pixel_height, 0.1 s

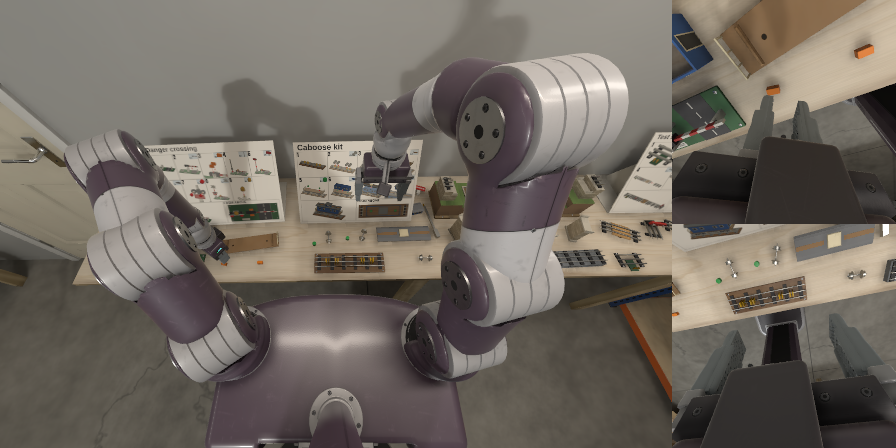R 109 533 390, 0 100 0, 100 0 0, 94. L -371 785 327, -1 100 0, 83 0 -55, 24. Base. Head 0 60. Camera 861, 0 87 50, 100 0 0

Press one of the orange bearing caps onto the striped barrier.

R378193328500500500500 L229255078500481499500 E501499
